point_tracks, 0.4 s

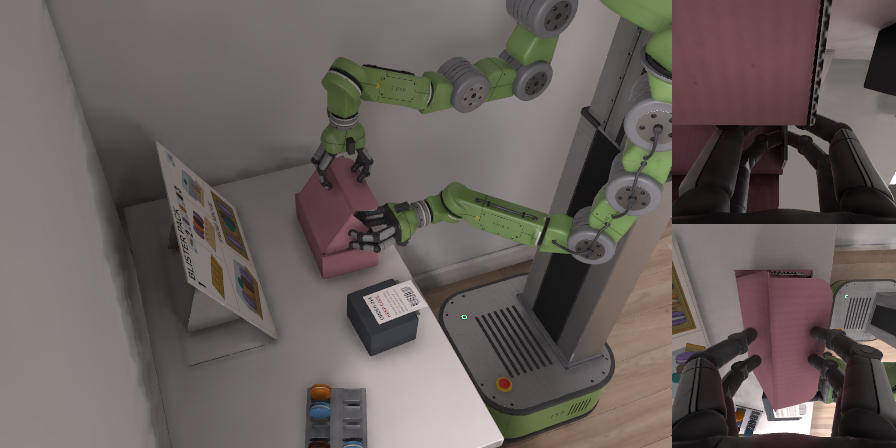R 13 -109 1491, -2 70 72, 94 -23 25, 58, tips 18 -37 147, 18 37 146, -18 37 146, -18 -37 147. L 37 27 1467, -93 30 -20, 36 68 -64, 0, tips 19 7 145, 18 -6 144, -18 -6 144, -18 6 144. Base. Camera 1192, 0 -69 -72
0: (342.5, 132.5, 1.405)
1: (324.6, 178.5, 1.481)
2: (356.9, 171.1, 1.501)
3: (0.018, -0.037, 0.147)
4: (0.018, 0.037, 0.146)
5: (-0.018, 0.037, 0.146)
6: (-0.018, -0.037, 0.147)
10: (401.1, 218.8, 1.491)
11: (353.4, 238.1, 1.460)
12: (350.0, 231.9, 1.473)
13: (0.019, 0.007, 0.145)
14: (0.018, -0.006, 0.144)
15: (-0.018, -0.006, 0.144)
16: (-0.018, 0.006, 0.144)
base: (0.000, 0.000, 0.000)

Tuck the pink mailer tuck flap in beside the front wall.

0: (331.3, 145.0, 1.420)
1: (318.5, 190.4, 1.501)
2: (354.3, 178.8, 1.516)
3: (0.018, -0.040, 0.147)
4: (0.018, 0.043, 0.147)
5: (-0.018, 0.041, 0.147)
6: (-0.018, -0.040, 0.147)
10: (400.9, 218.4, 1.490)
11: (353.2, 238.1, 1.460)
12: (349.9, 231.8, 1.473)
13: (0.019, -0.018, 0.129)
14: (0.018, 0.027, 0.121)
15: (-0.018, 0.027, 0.122)
16: (-0.018, -0.029, 0.119)
